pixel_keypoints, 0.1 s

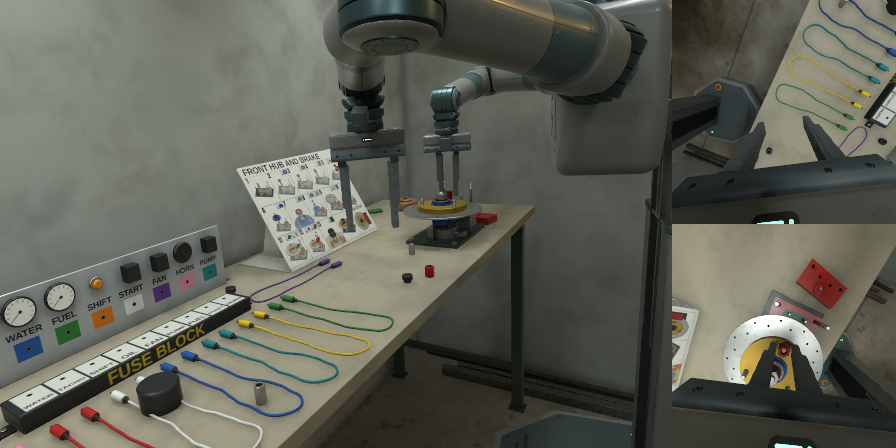R 329 -95 1372, 9 97 24, 95 -1 -32, 28. L 67 -3 861, 10 97 24, -100 9 2, 70. Base. Camera 394, -9 -97 -24

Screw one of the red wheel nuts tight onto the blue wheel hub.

R609389500603452493619449506 L530398500511499500560492500 B500500500
